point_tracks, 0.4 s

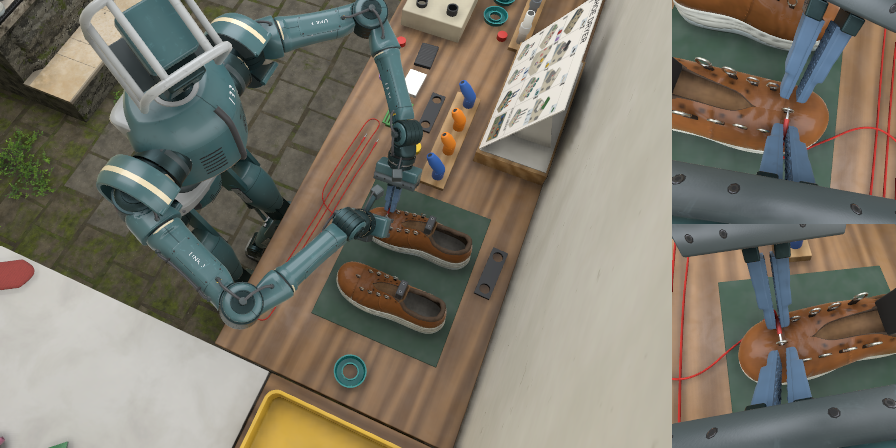R 118 -6 1443, 43 -3 90, 87 26 -41, 8. L 144 -47 1470, -14 84 53, -90 -33 29, 5. Base. Camera 1392, -2 -43 -90
0: (362.9, 222.0, 1.335)
1: (375.9, 219.3, 1.449)
2: (385.6, 222.1, 1.438)
10: (398.8, 164.5, 1.406)
11: (385.4, 203.6, 1.474)
12: (394.0, 206.6, 1.467)
base: (0.000, 0.000, 0.000)

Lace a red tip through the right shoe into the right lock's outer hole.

0: (369.6, 224.3, 1.339)
1: (376.9, 219.1, 1.456)
2: (387.2, 222.8, 1.448)
10: (396.9, 168.3, 1.402)
11: (384.3, 207.6, 1.469)
12: (391.4, 210.1, 1.463)
